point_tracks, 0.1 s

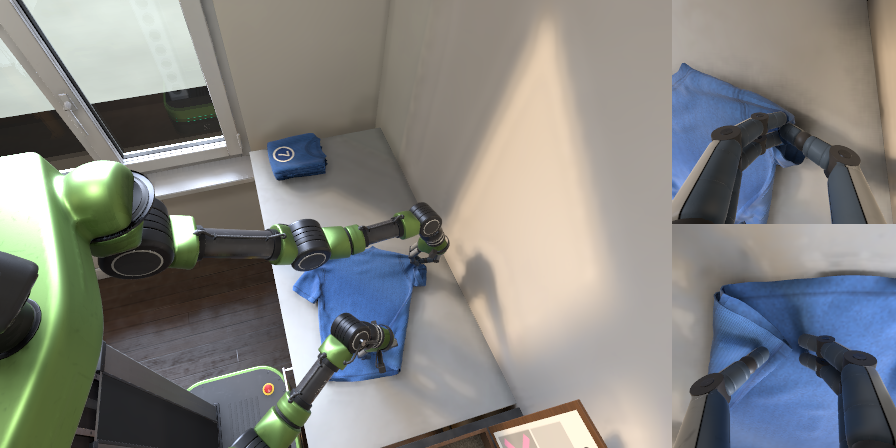R 116 369 1081, 5 54 84, -98 18 -6, 32, tips 0 -25 146, 12 24 147, -12 24 147. L 273 121 1218, -18 52 84, 97 25 5, 0, tips 0 4 141, 12 -6 145, -12 -7 144. Base. Camera 1925, 1 -56 -83
0: (376.4, 337.8, 0.981)
1: (383.3, 347.6, 1.083)
2: (365.9, 351.3, 1.080)
3: (0.000, -0.025, 0.146)
4: (0.012, 0.024, 0.147)
5: (-0.012, 0.024, 0.147)
10: (432.9, 242.4, 1.117)
11: (421.2, 260.5, 1.218)
12: (415.4, 259.0, 1.217)
13: (0.000, 0.004, 0.141)
14: (0.012, -0.006, 0.145)
15: (-0.012, -0.007, 0.144)
base: (0.000, 0.000, 0.000)

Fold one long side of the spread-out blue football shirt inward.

0: (379.5, 337.5, 0.983)
1: (382.4, 348.3, 1.085)
2: (368.6, 351.1, 1.081)
3: (0.000, -0.018, 0.144)
4: (0.012, 0.018, 0.145)
5: (-0.012, 0.018, 0.145)
10: (433.0, 242.4, 1.117)
11: (421.4, 260.5, 1.218)
12: (415.5, 259.0, 1.217)
13: (0.000, -0.007, 0.135)
14: (0.012, 0.005, 0.139)
15: (-0.012, 0.004, 0.139)
